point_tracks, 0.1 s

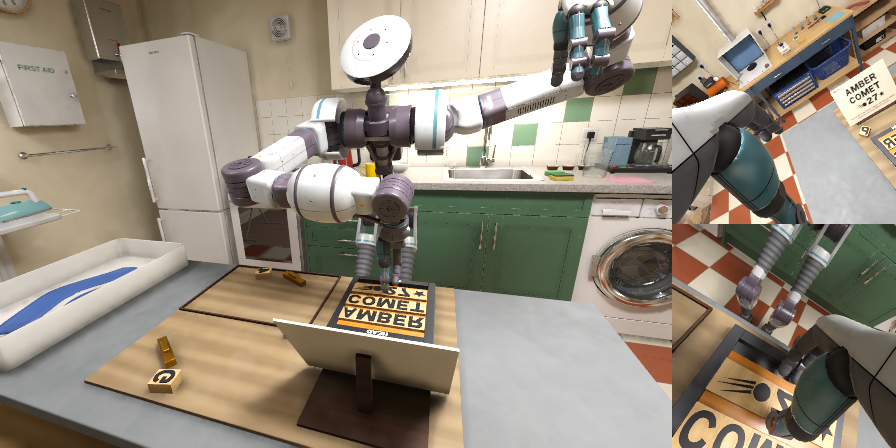R 138 152 828, -4 100 9, 33 -7 94, 50, tips 21 22 153, 30 94 155, 6 92 155. L 440 -282 586, 5 95 32, 31 -32 89, 119, tips 21 14 152, 30 -130 154, 6 -130 154. Base. Camera 1288, -5 -95 -32
0: (389.0, 235.5, 0.817)
1: (384.3, 283.5, 0.795)
2: (388.8, 277.1, 0.861)
3: (0.021, 0.022, 0.153)
4: (0.030, 0.094, 0.155)
5: (0.006, 0.092, 0.155)
10: (581.1, -1.6, 0.548)
11: (556.5, 76.9, 0.649)
12: (583.2, 68.7, 0.524)
13: (0.021, 0.014, 0.152)
14: (0.030, -0.130, 0.154)
15: (0.006, -0.130, 0.154)
base: (0.000, 0.000, 0.000)

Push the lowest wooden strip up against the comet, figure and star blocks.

0: (389.1, 233.6, 0.815)
1: (384.7, 281.8, 0.796)
2: (389.2, 274.8, 0.862)
3: (0.022, 0.022, 0.154)
4: (0.030, 0.093, 0.155)
5: (0.006, 0.093, 0.154)
10: (581.1, -1.7, 0.548)
11: (556.5, 76.9, 0.649)
12: (583.3, 68.6, 0.524)
